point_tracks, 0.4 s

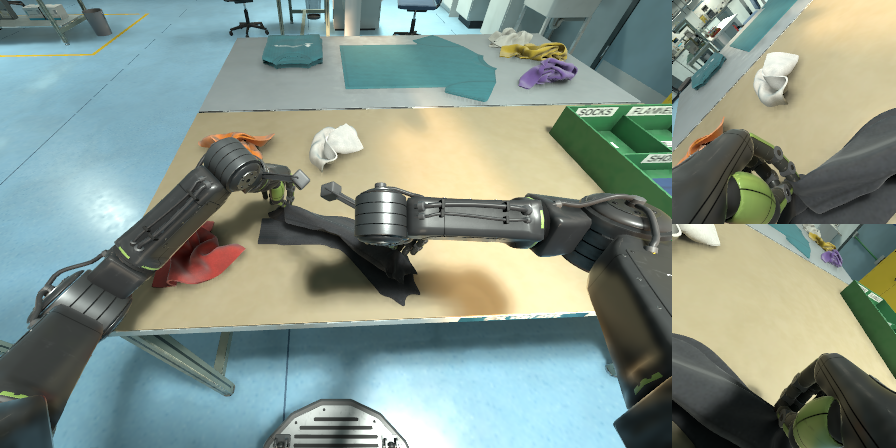R 114 46 575, 2 64 77, 63 -61 49, 0, tips 13 51 119, 17 58 125, 3 56 124, -12 53 122, -27 55 110. L -123 -44 649, -1 63 77, -22 75 -62, 0, tips 16 -51 119, 27 -55 124, 3 -56 124, -12 -52 122, -27 -54 110. Base. Head 0 50. Camera 1334, 0 -64 -77
0: (400.8, 204.9, 0.482)
1: (388.5, 248.6, 0.570)
2: (393.7, 242.3, 0.580)
3: (0.013, 0.051, 0.119)
4: (0.017, 0.058, 0.125)
5: (0.003, 0.056, 0.124)
6: (-0.012, 0.053, 0.122)
7: (-0.027, 0.055, 0.110)
10: (273.1, 162.3, 0.556)
11: (280.1, 207.0, 0.643)
12: (283.1, 200.8, 0.656)
13: (0.016, -0.051, 0.119)
14: (0.027, -0.055, 0.124)
15: (0.003, -0.056, 0.124)
16: (-0.012, -0.052, 0.122)
17: (-0.027, -0.054, 0.110)
base: (0.000, 0.000, 0.000)
head: (0.001, 0.872)

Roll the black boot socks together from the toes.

0: (399.7, 204.9, 0.483)
1: (387.6, 248.6, 0.570)
2: (392.8, 242.3, 0.580)
3: (0.019, 0.071, 0.107)
4: (0.019, 0.039, 0.117)
5: (0.004, 0.047, 0.120)
7: (-0.028, 0.055, 0.110)
10: (272.4, 162.3, 0.555)
11: (279.6, 207.1, 0.642)
12: (282.5, 200.9, 0.654)
13: (0.020, -0.071, 0.106)
14: (0.020, -0.039, 0.117)
15: (0.004, -0.047, 0.120)
